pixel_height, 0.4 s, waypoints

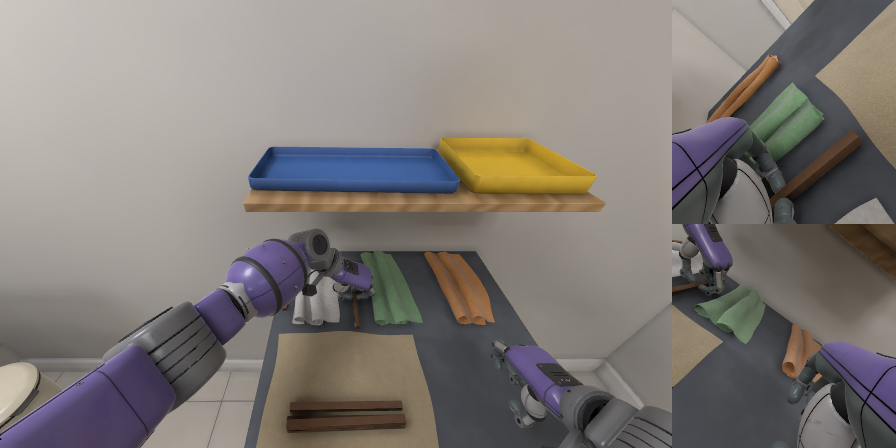R 286 483 198, 0 98 18, 0 -18 98, 25, tips 16 19 106, 17 74 108, 6 43 74, -10 40 66. L 48 542 429, 0 99 17, -100 1 -4, 1, tips 18 -35 106, 19 -56 107, 6 -45 63, -10 -43 56. Base. Head 0 36. Camera 542, 0 58 81, 100 0 0

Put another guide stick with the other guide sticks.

R502385058t500500500i500500500m500500500r500500499 L354300014500500500499t500498499i500502499m500501504r500501503 B500500500 E501500
